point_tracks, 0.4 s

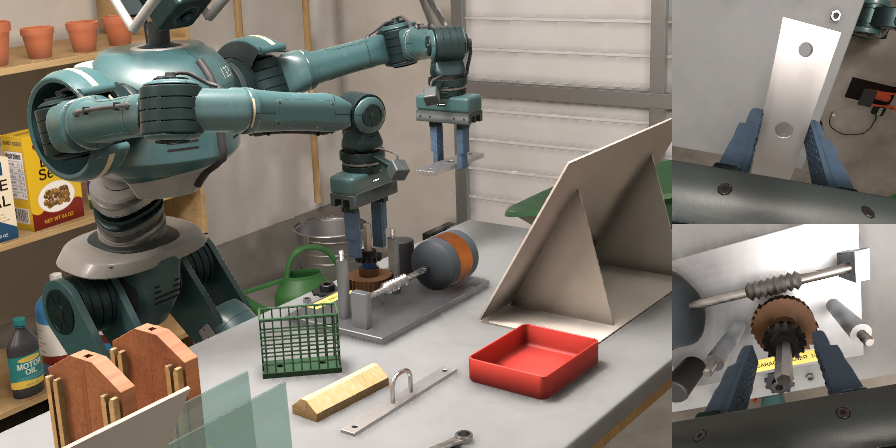R 49 32 1748, 6 96 28, -63 25 -74, 52. L 205 -114 2012, 6 96 28, -78 -13 61, 40. Base. Camera 625, -6 -96 -27
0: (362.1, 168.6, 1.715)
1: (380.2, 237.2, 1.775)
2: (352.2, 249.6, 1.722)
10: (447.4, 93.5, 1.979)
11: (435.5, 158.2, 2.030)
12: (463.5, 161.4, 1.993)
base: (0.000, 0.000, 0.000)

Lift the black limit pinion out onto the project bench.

0: (362.6, 175.7, 1.717)
1: (380.6, 244.0, 1.777)
2: (352.7, 256.6, 1.724)
10: (447.6, 93.0, 1.979)
11: (438.0, 157.9, 2.028)
12: (461.3, 160.6, 1.997)
